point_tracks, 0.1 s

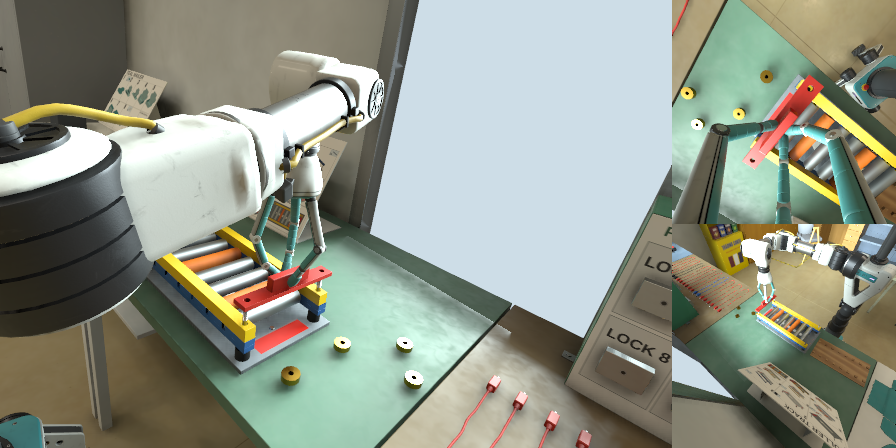R -84 83 609, -15 91 39, -81 -34 47, 7, tips 0 -17 199, 2 5 199, -7 4 198. Base. Camera 453, 16 -91 -38
0: (290.3, 205.1, 0.563)
1: (288.8, 278.0, 0.603)
2: (276.2, 271.2, 0.616)
3: (0.000, -0.017, 0.199)
4: (0.002, 0.005, 0.199)
5: (-0.007, 0.004, 0.198)
base: (0.000, 0.000, 0.000)

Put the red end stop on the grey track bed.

0: (289.1, 206.0, 0.565)
1: (289.2, 279.0, 0.605)
2: (274.8, 271.2, 0.620)
3: (0.000, 0.007, 0.190)
4: (-0.011, -0.020, 0.188)
5: (0.002, -0.006, 0.193)
